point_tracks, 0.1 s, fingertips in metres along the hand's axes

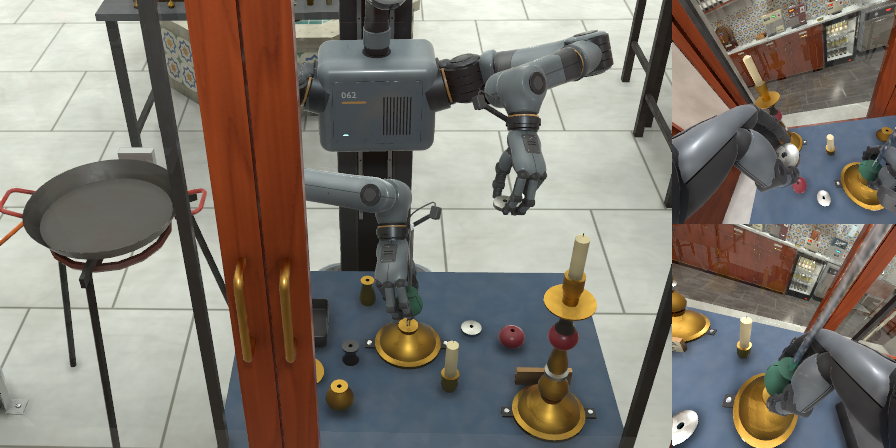R 150 162 1719, 31 81 49, -36 58 -73, 49, tips 17 13 124, 27 80 125, 6 78 124, -13 42 57. L 325 -45 1608, -27 82 51, -33 -57 75, 36, tips 17 -20 123, 26 -71 125, 6 -72 125, -14 -43 56. Base. Camera 1314, -3 -79 -61
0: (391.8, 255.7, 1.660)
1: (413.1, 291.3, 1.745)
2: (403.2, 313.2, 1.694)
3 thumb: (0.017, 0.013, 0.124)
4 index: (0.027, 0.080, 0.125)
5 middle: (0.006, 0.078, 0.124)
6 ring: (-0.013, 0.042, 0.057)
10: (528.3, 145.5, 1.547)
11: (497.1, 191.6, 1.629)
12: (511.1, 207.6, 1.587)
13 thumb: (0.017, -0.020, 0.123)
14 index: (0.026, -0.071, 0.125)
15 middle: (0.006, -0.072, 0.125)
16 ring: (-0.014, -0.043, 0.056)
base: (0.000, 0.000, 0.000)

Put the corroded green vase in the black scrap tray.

0: (391.8, 234.4, 1.627)
1: (412.5, 274.0, 1.706)
2: (404.5, 291.1, 1.666)
3 thumb: (0.018, 0.031, 0.122)
4 index: (0.026, 0.074, 0.124)
5 middle: (0.006, 0.073, 0.123)
6 ring: (-0.013, 0.041, 0.058)
10: (528.0, 145.2, 1.547)
11: (498.7, 193.4, 1.623)
12: (508.9, 205.1, 1.593)
13 thumb: (0.018, -0.036, 0.120)
14 index: (0.026, -0.063, 0.123)
15 middle: (0.006, -0.063, 0.123)
16 ring: (-0.013, -0.043, 0.056)
